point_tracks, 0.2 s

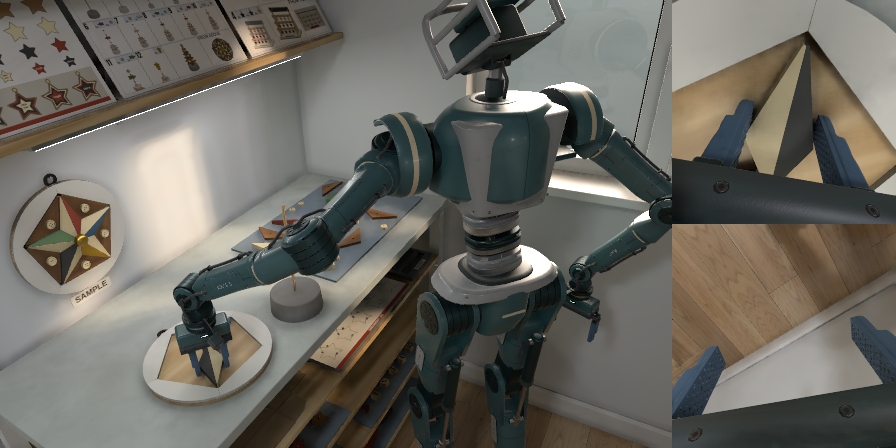R 708 310 1549, 6 88 48, -60 -35 72, 110. L -280 319 1164, 7 87 50, -93 24 -28, 53. Base. Camera 1700, -8 -87 -48
0: (577.3, 293.7, 1.492)
1: (591.4, 337.1, 1.503)
2: (551.1, 315.7, 1.596)
10: (200.4, 323.4, 1.105)
11: (195.0, 369.5, 1.154)
12: (227.0, 359.3, 1.175)
base: (0.000, 0.000, 0.000)

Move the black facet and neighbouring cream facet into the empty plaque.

10: (200.4, 323.5, 1.105)
11: (196.2, 369.1, 1.155)
12: (225.7, 359.7, 1.174)
